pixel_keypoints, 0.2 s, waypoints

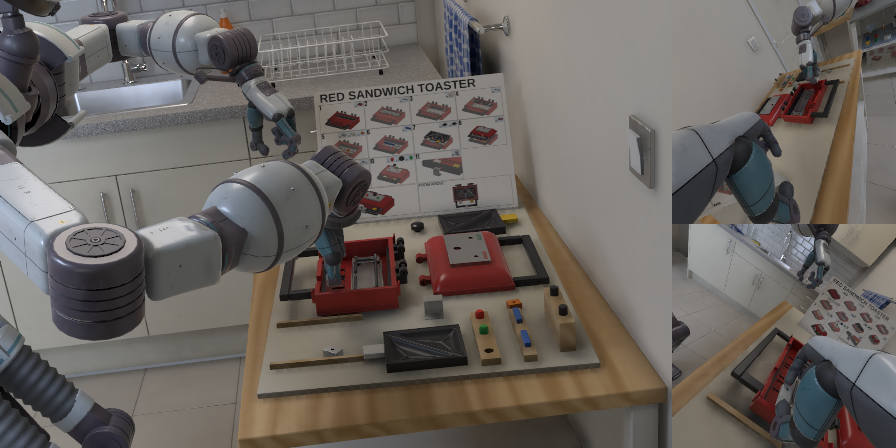R -4 91 1674, 11 91 39, -7 -39 92, 17, tips 25 32 134, 26 82 135, 9 56 78. L -125 -143 2039, 12 93 35, -73 -16 66, 28, tips 24 -25 134, 24 -92 136, 9 -54 92. Base. Camera 754, -11 -93 -35

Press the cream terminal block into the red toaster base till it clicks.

R490468530498563534498556525t501514494i502486494m500500500 L433317500432397501449401499t500500500i500500500m500500500 B500500500
